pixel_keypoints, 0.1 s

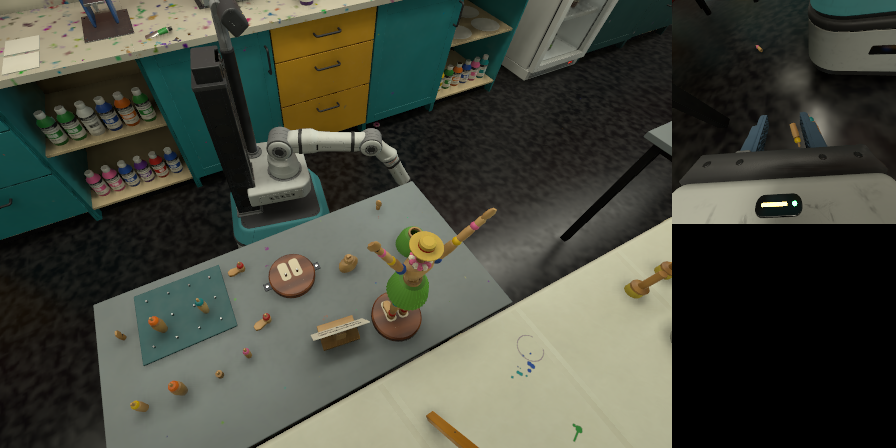R 226 -25 1809, -64 73 24, -50 -63 59, 45. Base. Camera 1662, 1 -57 -82

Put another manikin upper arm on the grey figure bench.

R554474528545504533537493529 B500500500
